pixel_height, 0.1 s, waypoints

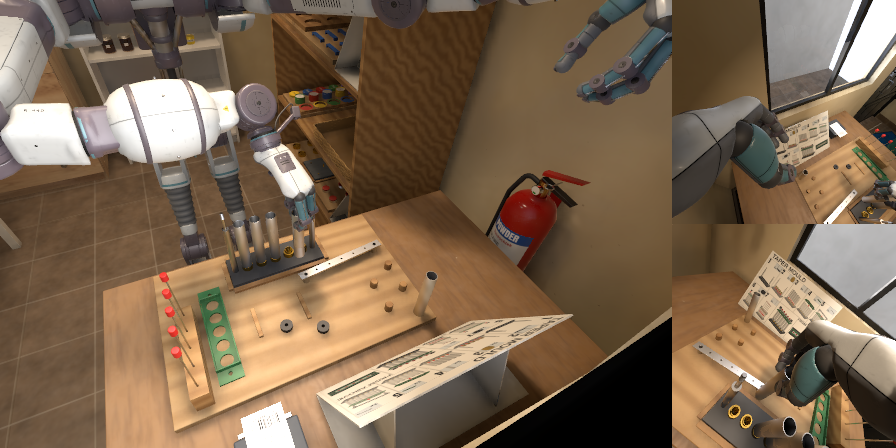R -68 583 607, 2 100 0, 58 -1 -81, 15, tips 22 41 152, 34 75 154, 8 78 154. L 370 210 537, -53 85 4, -21 -18 96, 42, tips 22 -27 153, 30 -89 155, 6 -89 154. Base. Camera 807, 3 71 71, 100 -4 0

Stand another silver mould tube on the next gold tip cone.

R290215216500507503485t502526490i498489496m500486494 L580073596500500499499t500500500i500501500m500499501 B500500500
